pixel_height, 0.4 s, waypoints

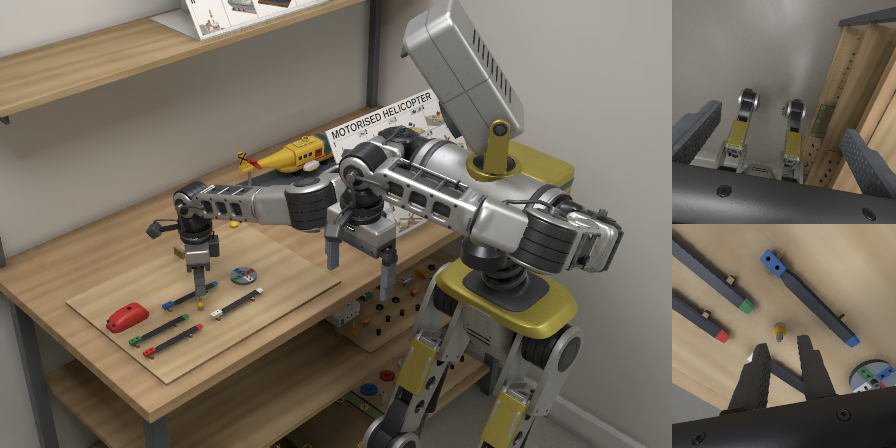R -264 1131 1527, 0 100 0, -17 0 99, 26. L 54 878 1215, 0 100 0, -71 0 70, 110. Base. Camera 1200, 1 54 84, 100 -2 0

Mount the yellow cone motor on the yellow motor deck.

R200301029499499501500 L358276322
